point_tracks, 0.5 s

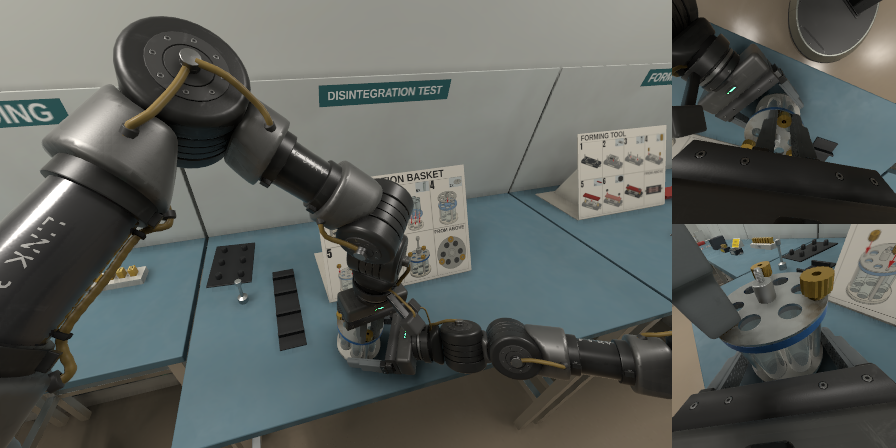R 53 255 609, -88 15 46, 31 -57 77, 95. L 61 209 528, 0 80 59, -92 23 -31, 19. Base. Camera 583, 0 -80 -59
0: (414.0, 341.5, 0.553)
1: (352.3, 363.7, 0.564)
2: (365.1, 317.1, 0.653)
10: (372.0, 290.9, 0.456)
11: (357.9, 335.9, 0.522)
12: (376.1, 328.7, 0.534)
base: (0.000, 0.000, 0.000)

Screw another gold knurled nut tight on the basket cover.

0: (414.1, 341.4, 0.553)
1: (353.0, 361.5, 0.568)
2: (364.6, 318.8, 0.649)
10: (371.9, 290.7, 0.457)
11: (361.9, 331.9, 0.529)
12: (372.4, 332.6, 0.527)
